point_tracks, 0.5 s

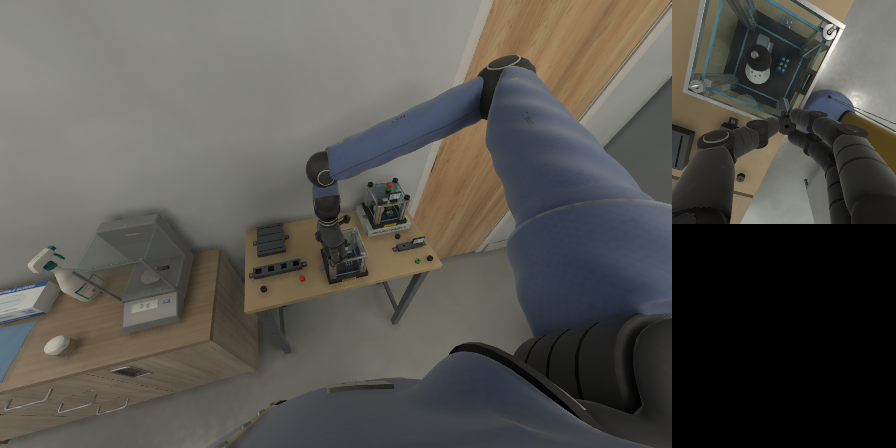R -15 117 823, 4 70 71, 57 57 -59, 11, tips 0 -17 175, 15 17 177, -15 16 177. Base. Head -14 48. Camera 857, 0 -67 -75
0: (328.7, 233.1, 0.738)
1: (328.4, 252.3, 0.832)
2: (333.2, 257.9, 0.814)
3: (0.000, -0.017, 0.175)
4: (0.015, 0.017, 0.177)
5: (-0.015, 0.016, 0.177)
base: (0.000, 0.000, 0.000)
head: (-0.250, 0.838)

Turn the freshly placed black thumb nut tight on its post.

0: (331.9, 232.8, 0.739)
1: (332.6, 252.9, 0.831)
2: (330.5, 257.0, 0.818)
3: (0.000, 0.005, 0.164)
4: (0.015, -0.002, 0.169)
5: (-0.015, -0.001, 0.169)
head: (-0.249, 0.838)
